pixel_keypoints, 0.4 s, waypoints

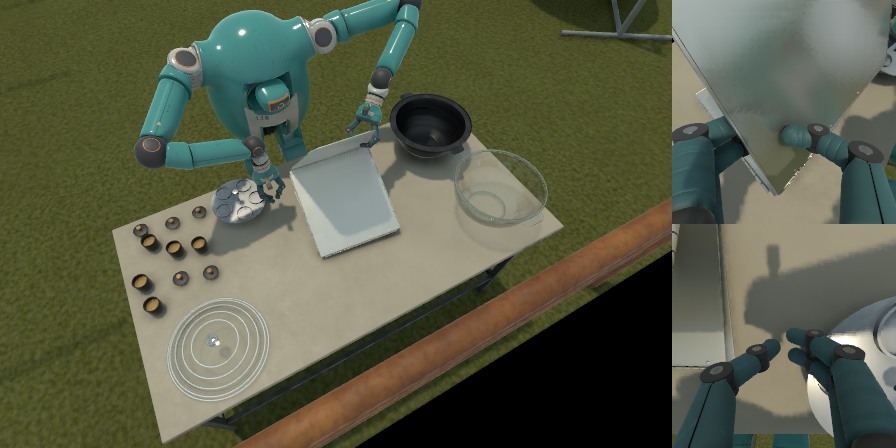R -231 -102 1365, 15 63 76, -91 39 -15, 6, tips 0 -12 146, 12 10 147, -12 11 147. L 79 -276 1298, -32 91 26, -89 -39 25, 5, tips 0 7 124, 12 -15 131, -12 -15 130. Base. Camera 1185, 0 -52 -85

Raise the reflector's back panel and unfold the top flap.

R427422503438456502434458503t500500500i500500500m500500500 L543318413529372410532374412t500494499i500512491m500512493 B500500500
